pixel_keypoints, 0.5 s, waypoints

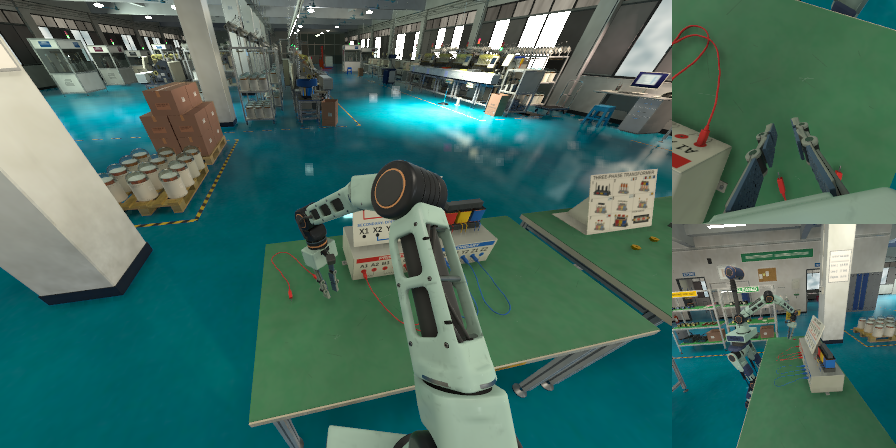R -20 224 775, 20 88 42, -69 44 -57, 28. Base. Camera 751, 0 -79 -61

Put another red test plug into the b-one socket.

R485553500 B497535501
